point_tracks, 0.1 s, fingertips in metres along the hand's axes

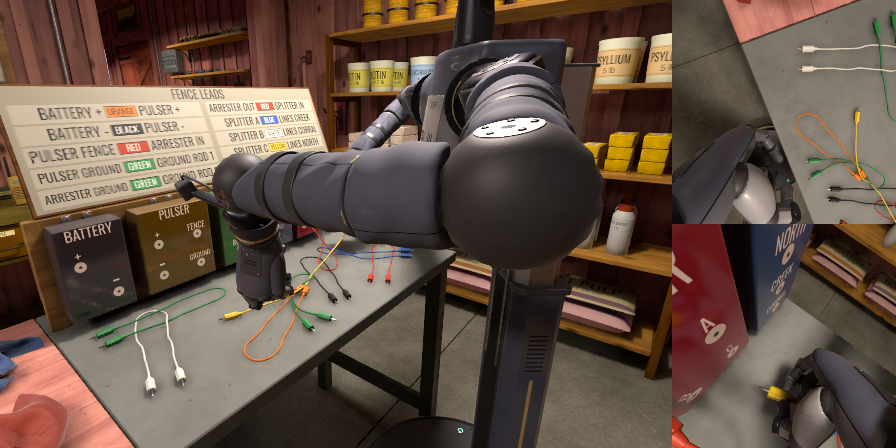R 5 0 1258, -42 91 3, 47 19 86, 1, tips 17 35 106, 19 57 108, 7 45 63, -10 42 56, -22 42 51. L -99 85 632, 27 19 94, 27 -96 12, 16, tips 17 -25 106, 17 -69 108, 6 -43 74, -10 -40 66, -21 -39 59. Base. Camera 471, -2 -95 -31
0: (351.5, 190.0, 1.255)
1: (334.9, 222.4, 1.249)
2: (337.9, 223.6, 1.267)
3 thumb: (0.017, 0.035, 0.106)
4 index: (0.019, 0.057, 0.108)
5 middle: (0.007, 0.045, 0.063)
6 ring: (-0.010, 0.042, 0.056)
7 little: (-0.022, 0.042, 0.051)
10: (238.6, 268.4, 0.519)
11: (278.5, 263.5, 0.634)
12: (272.3, 284.7, 0.630)
13 thumb: (0.017, -0.025, 0.106)
14 index: (0.017, -0.069, 0.108)
15 middle: (0.006, -0.043, 0.074)
16 ring: (-0.010, -0.040, 0.066)
17 little: (-0.021, -0.039, 0.059)
base: (0.000, 0.000, 0.000)

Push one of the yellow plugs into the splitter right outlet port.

0: (350.2, 195.2, 1.270)
1: (328.3, 223.6, 1.280)
2: (331.6, 225.0, 1.296)
3 thumb: (0.020, 0.056, 0.094)
4 index: (0.023, 0.037, 0.094)
6 ring: (-0.011, 0.042, 0.056)
10: (238.5, 268.5, 0.519)
11: (278.4, 263.6, 0.634)
12: (272.2, 284.8, 0.630)
13 thumb: (0.016, -0.025, 0.106)
16 ring: (-0.010, -0.041, 0.065)
